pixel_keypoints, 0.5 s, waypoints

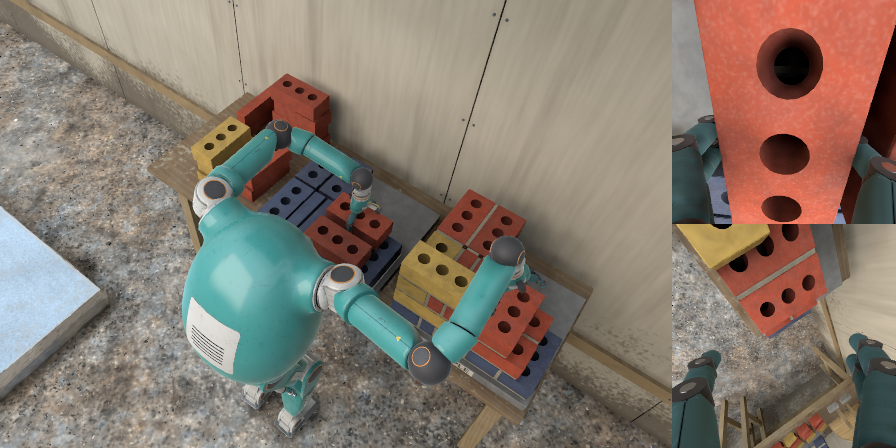R 457 183 1425, 33 52 79, 84 -54 1, 126, tips 0 -75 146, 12 74 147, -12 74 147. L 83 -15 1953, 0 54 84, -61 67 -43, 96, tips 0 60 146, 12 -53 147, -12 -53 147. Base. Camera 1704, 4 -59 -80

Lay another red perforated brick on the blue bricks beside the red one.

R673575499653629499701582499 L524465502514509503531480500t500490501i500508500m500508500 B500500500
